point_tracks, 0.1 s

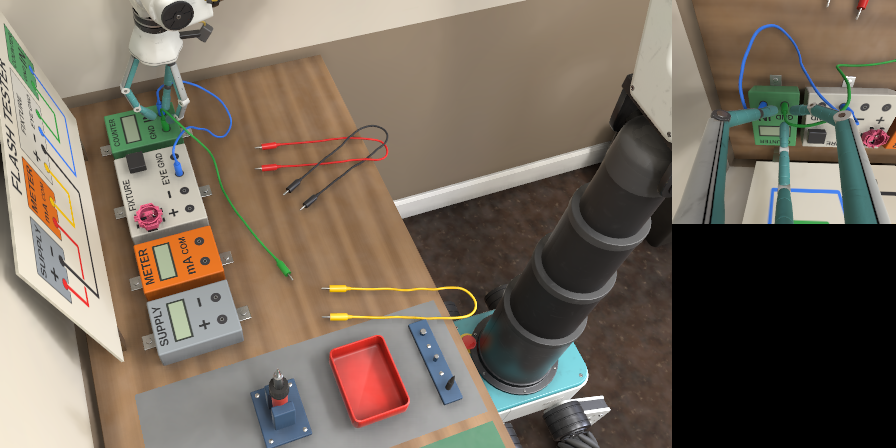R -315 -202 1183, -15 56 82, -15 80 -57, 21, tips 0 -17 199, 15 8 199, -15 9 199. Base. Camera 981, 5 -55 -84
0: (156.7, 61.2, 1.085)
1: (164.9, 103.4, 1.195)
2: (157.9, 119.5, 1.171)
3: (0.000, -0.017, 0.199)
4: (0.015, 0.008, 0.199)
5: (-0.015, 0.009, 0.199)
base: (0.000, 0.000, 0.000)

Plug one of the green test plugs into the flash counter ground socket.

0: (156.1, 61.5, 1.082)
1: (164.9, 102.5, 1.193)
2: (158.0, 119.0, 1.170)
